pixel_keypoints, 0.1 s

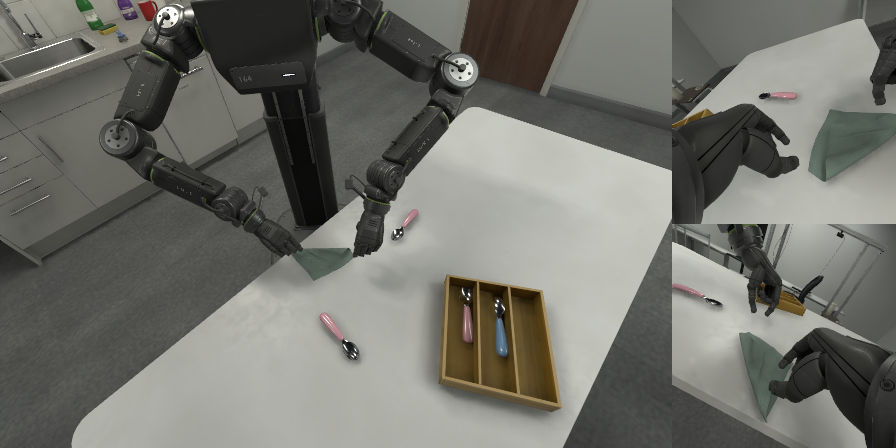R -107 61 833, 48 50 72, 66 34 -67, 11, tips 13 23 104, 13 56 105, 5 37 62, -8 33 55, -18 33 50. L 51 64 795, -22 59 78, 14 -77 62, 10, tips 13 -23 104, 13 -55 106, 5 -36 63, -8 -33 55, -18 -33 50. Camera 714, -10 -64 -76

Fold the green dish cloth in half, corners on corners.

R443515451462541470472551468t500499500i500500500m500500500r500500500l500500500 L528490517515530508516540513t500500501i500500500m500500500r500500500l500500500
